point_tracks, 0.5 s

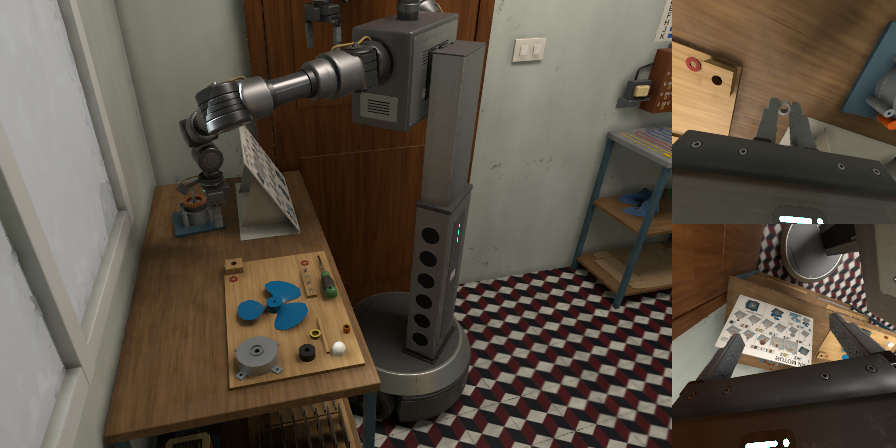R -40 -558 1520, 3 86 52, 70 35 -62, 110. L -348 -8 1435, 2 85 52, -36 -48 80, 15. Base. Camera 842, -2 -86 -52
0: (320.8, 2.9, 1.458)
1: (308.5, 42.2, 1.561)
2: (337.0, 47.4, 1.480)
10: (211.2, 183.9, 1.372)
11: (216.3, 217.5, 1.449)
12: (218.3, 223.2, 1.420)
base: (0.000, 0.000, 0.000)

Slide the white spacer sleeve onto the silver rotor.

10: (194.1, 150.3, 1.414)
11: (200.1, 185.1, 1.488)
12: (201.3, 189.1, 1.465)
